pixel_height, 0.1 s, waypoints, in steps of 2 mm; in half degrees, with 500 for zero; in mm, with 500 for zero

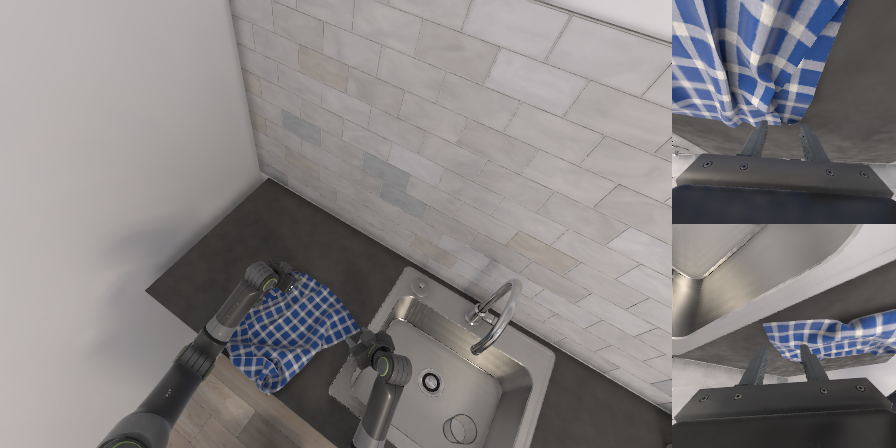R 120 1023 297, -33 74 58, -87 0 -49, 46. L -85 1049 498, 35 84 42, -77 0 64, 46. Camera 1267, 5 83 56, 100 -6 0

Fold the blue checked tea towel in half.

R356335122500500500499 L292276108499494500510
